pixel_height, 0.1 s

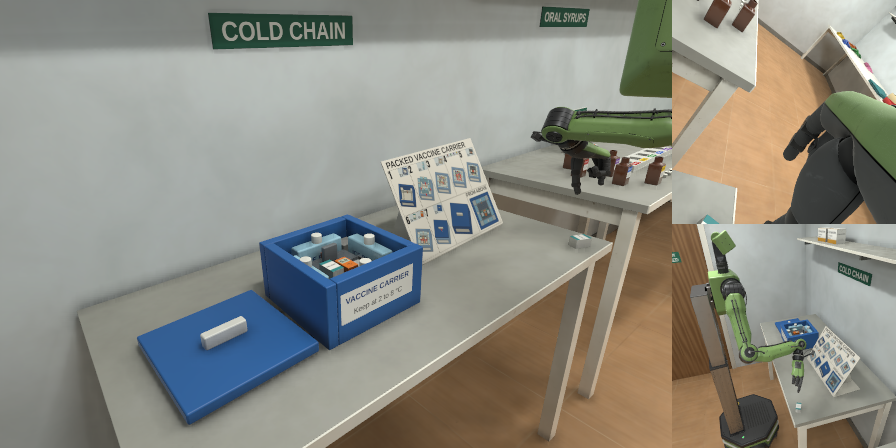R 681 364 1087, 20 98 -4, 93 -18 32, 43, tips 15 7 125, 15 86 126, 7 44 74, -10 40 66. Base. Camera 548, -1 39 92, 100 4 0

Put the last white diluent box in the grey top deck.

R588186176500501501499t500500500i500500500m500499499r500500500 B500500500
